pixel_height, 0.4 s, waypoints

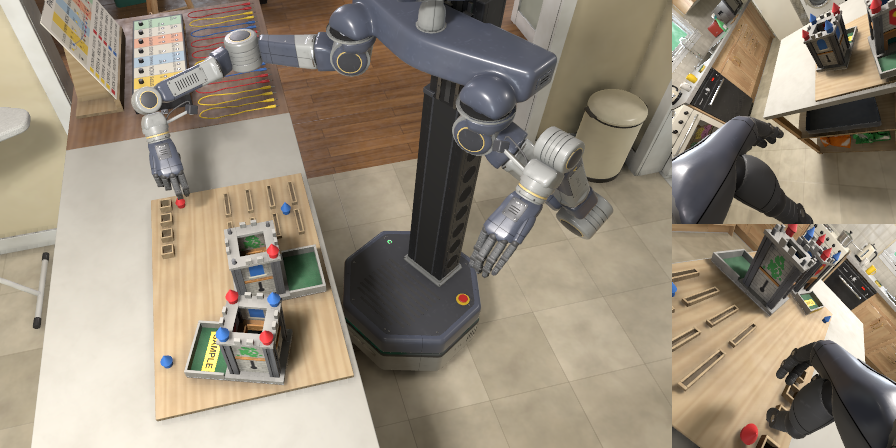R -451 1097 1064, 0 100 -1, 36 0 -93, 37, tips 15 20 125, 23 73 125, 6 73 125, -10 40 66, -21 39 59. L 287 940 716, 0 100 0, 74 0 67, 96, tips 15 12 123, 21 -106 124, 4 -106 125, -13 -107 122, -28 -104 102. Base. Camera 1219, -3 77 64, 100 3 0

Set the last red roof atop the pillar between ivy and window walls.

R176191067501502500499t500500500i500500500m500500500r500500500l500500500 L493247279 B500500500
